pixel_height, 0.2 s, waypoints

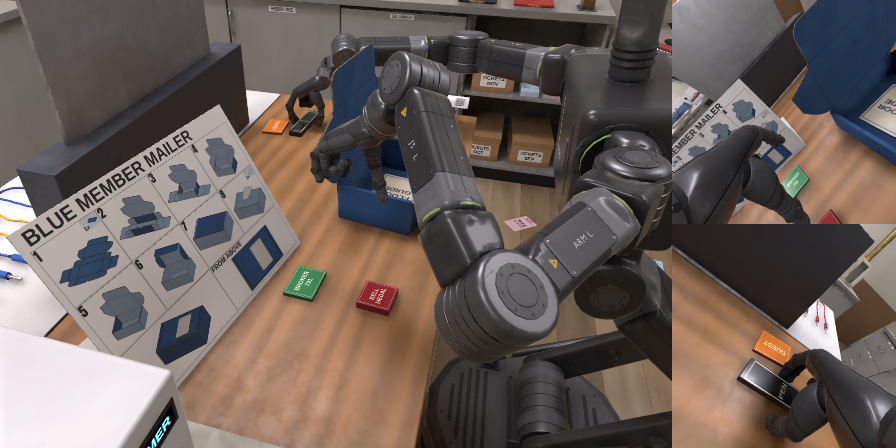R -82 619 1325, 0 100 0, -94 0 34, 55, tips 15 12 124, 23 82 125, 6 82 125, -10 41 66, -22 39 59. L 24 446 716, 1 100 0, 81 -1 -58, 96, tips 15 12 123, 24 -104 125, 6 -106 125, -10 -40 66, -22 -39 59. Base. Camera 637, 0 59 81, 100 0 0

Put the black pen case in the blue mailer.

R306119018501499500489t500506500i500495500m500495500r500500499l500500500 L351183191t500501500i500498499m500500500r500500499l501499500 B499500500
